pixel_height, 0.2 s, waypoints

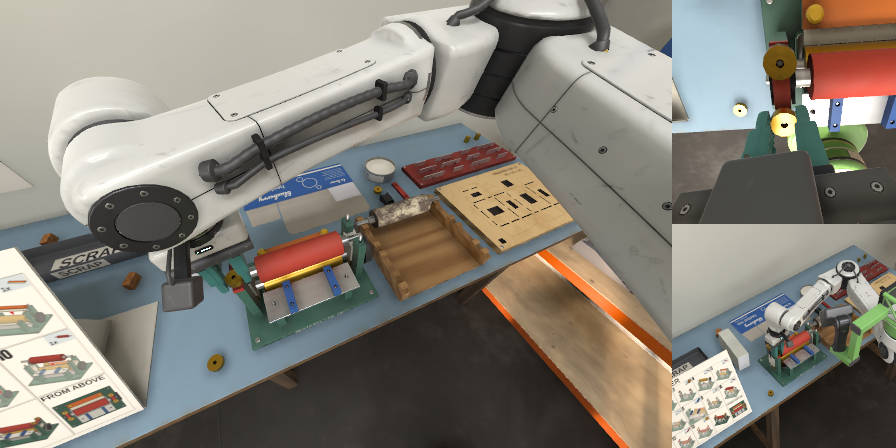R -158 315 160, 0 100 0, 87 0 49, 24. Base. Head -25 50. Camera 478, 0 76 64, 100 0 0

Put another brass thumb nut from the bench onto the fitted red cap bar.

R232275163500557500476 B500500500
